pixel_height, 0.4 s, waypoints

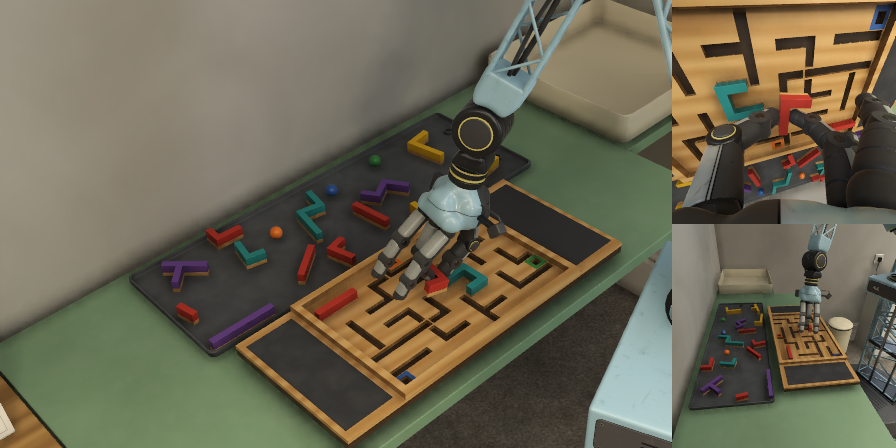R 92 1129 1322, -27 96 -8, -80 -27 -54, 9, tips 0 -17 176, 30 100 174, 0 15 178, -30 100 174. Base. Camera 1231, -4 61 79, 100 7 0

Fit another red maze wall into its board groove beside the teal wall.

R438276096498484502491t500504499i500501500m500493498r500500500 B500500500
